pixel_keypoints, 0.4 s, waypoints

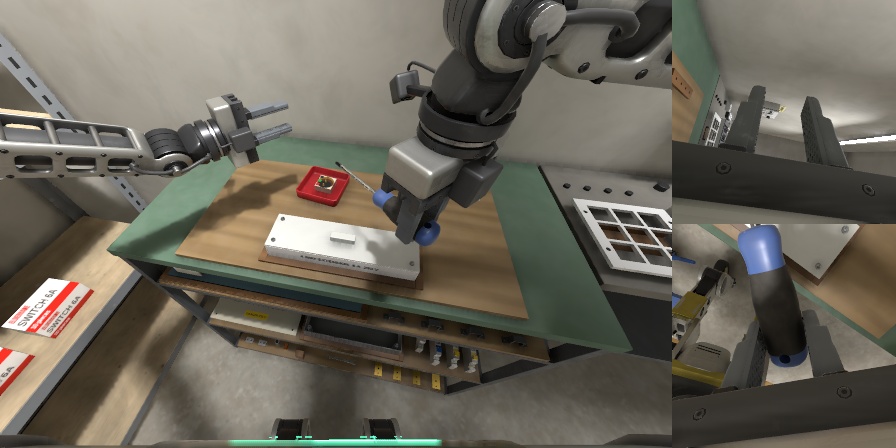R 102 1 307, 0 63 78, 81 -45 37, 33. L -104 -207 475, 82 -44 37, -3 -67 -74, 33. Base. Head 0 50. Camera 451, 0 -64 -77

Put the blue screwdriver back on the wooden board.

R643384420582522462612510425 L384355527439307526445347523 B500500500 E500500
